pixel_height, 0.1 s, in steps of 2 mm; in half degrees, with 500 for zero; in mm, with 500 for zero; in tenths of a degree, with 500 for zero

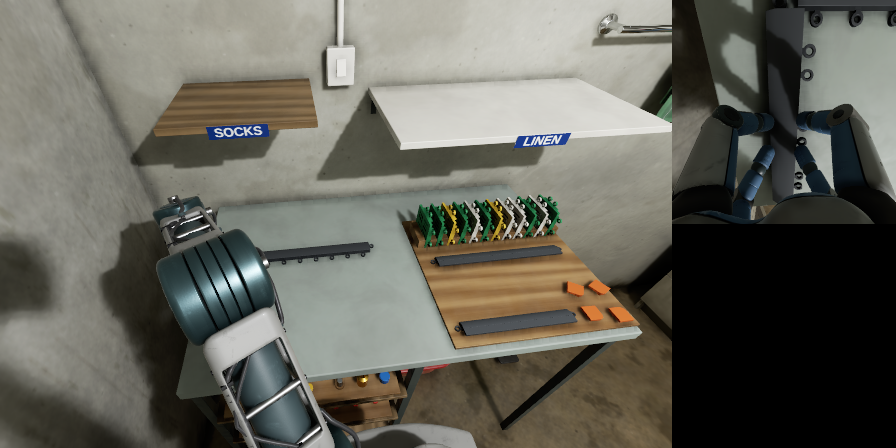R -257 640 429, 5 100 0, 78 -4 -63, 45, tips 0 -31 156, 34 0 157, 0 33 157, -31 0 156. Base. Camera 1495, 0 67 74, 100 0 0

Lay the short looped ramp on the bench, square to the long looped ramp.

R227302423500500501485t500510496i484500494m499483494r513500495 B500500500
